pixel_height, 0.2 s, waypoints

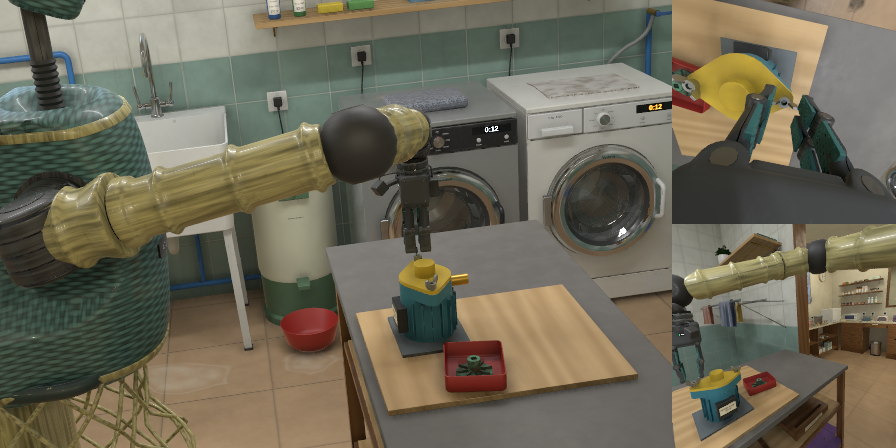R 96 741 1798, 0 100 0, 0 0 100, 32. Camera 934, -3 36 93, 100 9 0

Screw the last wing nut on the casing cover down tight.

R416239193500447500500
